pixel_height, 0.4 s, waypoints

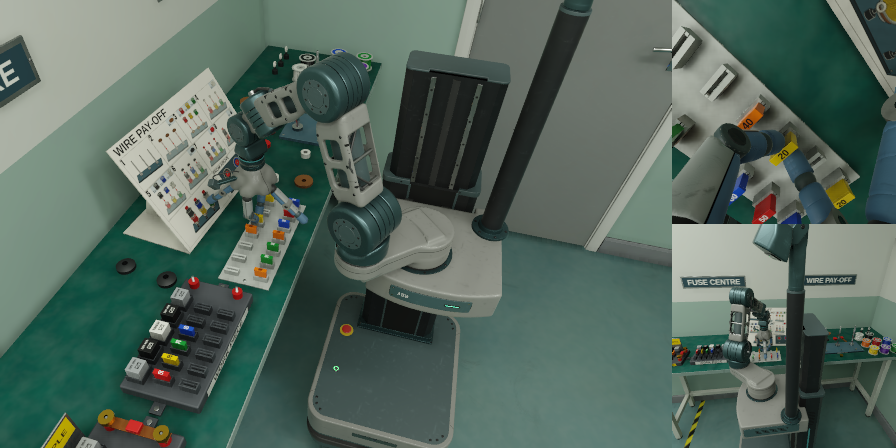R -163 826 872, 0 100 0, 25 0 97, 6, tips 0 -12 158, 124 0 138, 0 13 159, -124 0 138. Base. Camera 869, 3 70 71, 100 -5 0

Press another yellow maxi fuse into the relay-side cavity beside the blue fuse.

R249206099500500500494t500526481i492500507m500461467r509500507
